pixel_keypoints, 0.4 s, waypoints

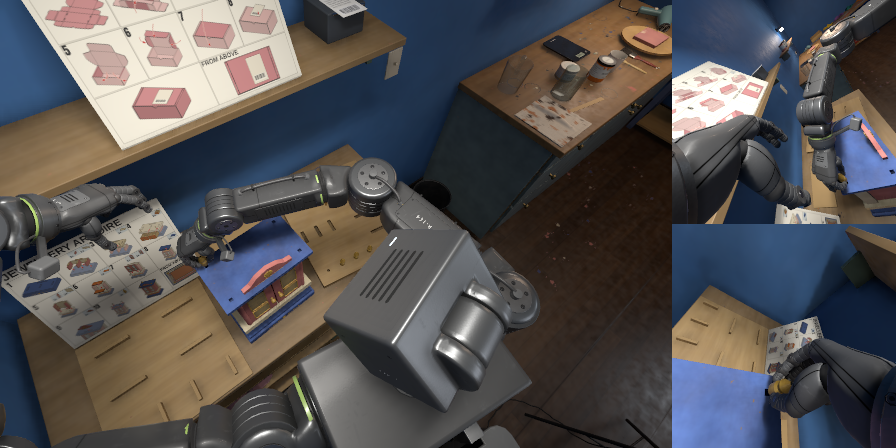R -316 87 782, -3 50 87, -98 15 -12, 11, tips 12 24 104, 20 48 105, 5 48 105, -9 36 47, -19 35 42. L -346 2 548, 5 39 92, -49 81 -32, 66, tips 13 0 105, 20 -78 106, 5 -79 105, -8 -33 55, -18 -33 50. Base. Camera 1069, 4 -53 -85

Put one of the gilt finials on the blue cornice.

R348521505371554505361556507t500510497i498495498m500494497r500500500l500500500 L235448500273534499310469501t500500500i500500500m500500500r500500500l499500500 B500500500
